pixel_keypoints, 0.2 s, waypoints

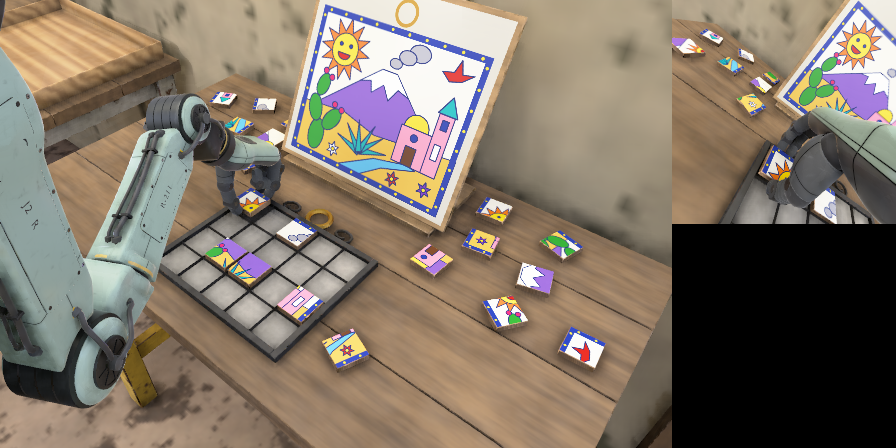R -156 -50 994, 0 73 68, 64 -52 56, 50, tips 20 21 148, 31 90 150, 9 90 150, -13 51 67. Base. Camera 674, 0 -73 -68

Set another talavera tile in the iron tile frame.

R407379501400475500429445503t500500500i500500500m500501500r500499501 B500500500
